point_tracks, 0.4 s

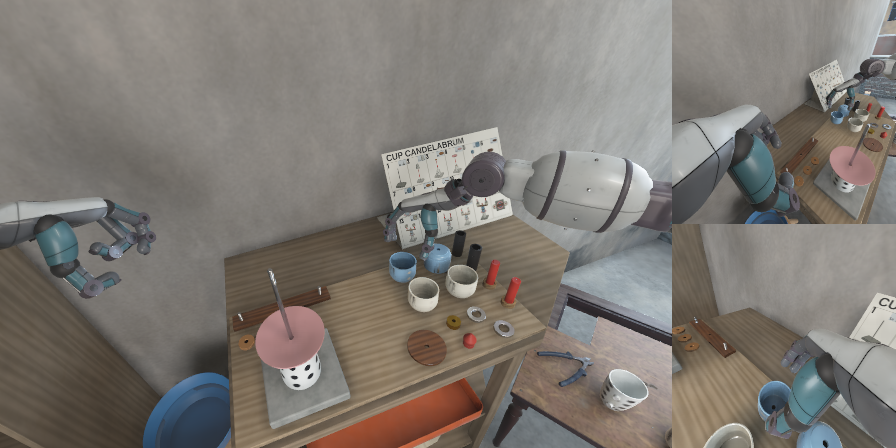R 186 51 791, -19 91 37, -66 -40 64, 86, tips 21 5 153, 33 111 155, 9 111 155. L -319 69 475, 50 74 45, -20 60 -77, 29, tips 24 -24 133, 24 -92 135, 9 -54 93. Camera 652, -10 -80 -59
0: (419.5, 199.5, 0.746)
1: (423.3, 251.8, 0.757)
2: (390.4, 234.1, 0.824)
3: (0.021, 0.005, 0.153)
4: (0.033, 0.111, 0.155)
5: (0.009, 0.111, 0.155)
10: (62.9, 208.8, 0.421)
11: (120.4, 278.5, 0.457)
12: (142.6, 256.2, 0.494)
13: (0.024, -0.024, 0.133)
14: (0.024, -0.092, 0.135)
15: (0.009, -0.054, 0.093)

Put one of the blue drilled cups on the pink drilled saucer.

0: (424.1, 196.9, 0.766)
1: (428.4, 247.8, 0.777)
2: (395.2, 231.3, 0.843)
10: (62.6, 209.1, 0.421)
11: (120.0, 278.8, 0.457)
12: (142.4, 256.4, 0.494)
